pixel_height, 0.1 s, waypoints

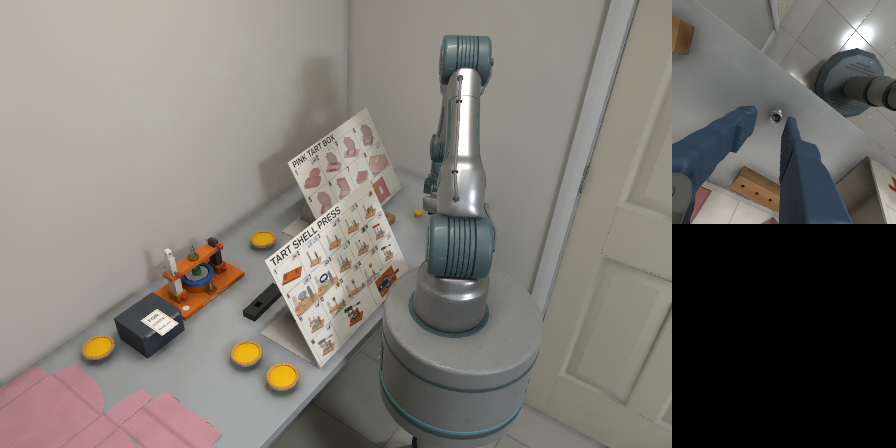R 296 1052 1414, 0 100 0, -30 0 -96, 35. Base. Camera 1119, 0 60 80, 100 0 0

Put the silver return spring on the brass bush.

R434224050 B500500500
